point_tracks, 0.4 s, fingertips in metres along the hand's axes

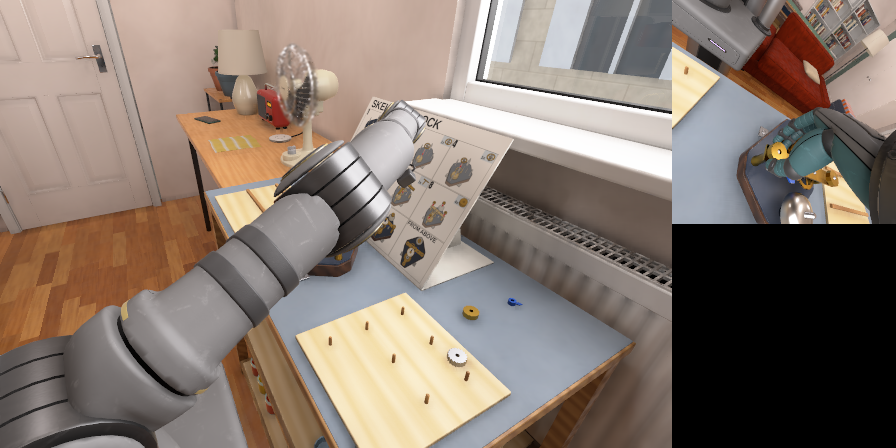R 5 13 652, 0 87 49, -99 7 -14, 21, tips 13 21 105, 20 54 106, 6 55 106. Base. Camera 428, 1 -87 -50
0: (338.4, 168.6, 0.593)
1: (348.7, 229.0, 0.655)
2: (326.9, 230.6, 0.649)
3 thumb: (0.013, 0.021, 0.105)
4 index: (0.020, 0.054, 0.106)
5 middle: (0.006, 0.055, 0.106)
base: (0.000, 0.000, 0.000)

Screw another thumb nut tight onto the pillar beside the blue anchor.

0: (339.0, 168.6, 0.593)
1: (343.0, 231.8, 0.646)
2: (332.9, 227.5, 0.659)
3 thumb: (0.014, 0.032, 0.102)
4 index: (0.019, 0.047, 0.104)
5 middle: (0.005, 0.048, 0.103)
